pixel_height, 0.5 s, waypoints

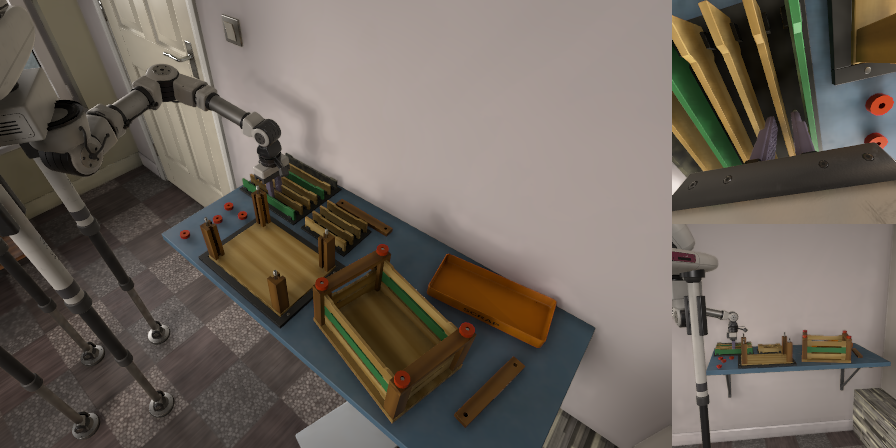R -199 843 1009, 0 100 0, -66 1 -75, 21. Base. Camera 873, 0 70 71, 100 -1 0

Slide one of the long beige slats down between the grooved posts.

R274191027499500501479 B500500500
